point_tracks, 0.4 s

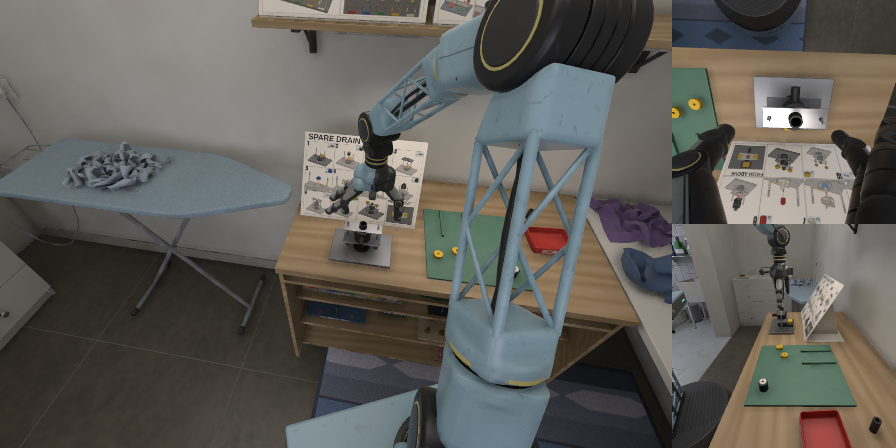R 106 -37 969, 1 71 71, -98 -13 14, 132, tips 0 -79 176, 30 123 159, 0 76 178, -30 122 159. Camera 1638, 0 -70 -71
0: (373.3, 178.5, 0.884)
1: (395.7, 213.9, 0.958)
2: (345.2, 207.5, 0.980)
3: (0.000, -0.079, 0.176)
4: (0.030, 0.123, 0.159)
5: (0.000, 0.076, 0.178)
6: (-0.030, 0.122, 0.159)

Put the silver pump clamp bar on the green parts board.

0: (364.9, 183.1, 0.898)
1: (387.4, 217.5, 0.973)
2: (337.6, 211.3, 0.992)
4: (0.030, 0.125, 0.156)
5: (0.000, 0.077, 0.178)
6: (-0.030, 0.126, 0.156)
